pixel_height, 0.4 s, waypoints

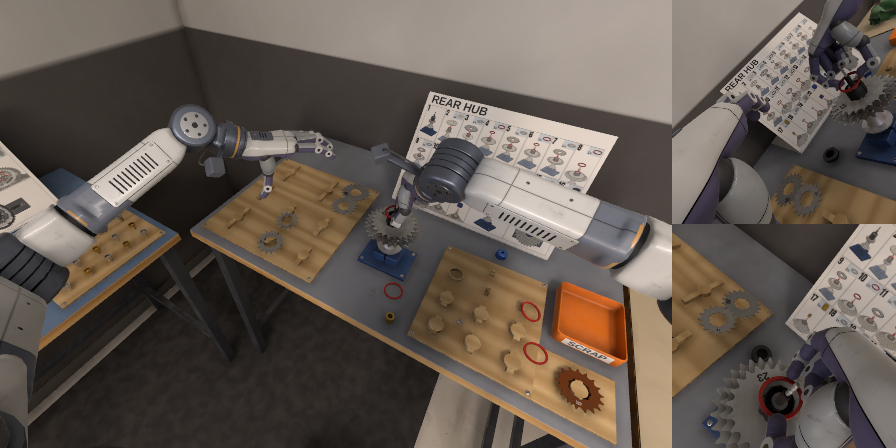R 126 449 476, -26 96 3, 25 3 97, 22, tips 17 21 107, 17 72 108, 6 45 65, -10 42 58, -21 41 53. L -75 399 527, 39 91 13, -86 41 -29, 96, tips 15 36 107, 22 -130 107, 4 -130 108, -13 -131 105, -31 -125 84. Base. Head 13 45. Camera 596, 0 71 70, 100 0 0

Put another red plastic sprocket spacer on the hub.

R394215137493502523485t500502499i501496498m500500501r500500501l501500500 L299178198t500500500i500500500m500500500r500499500l500500500 B500500500
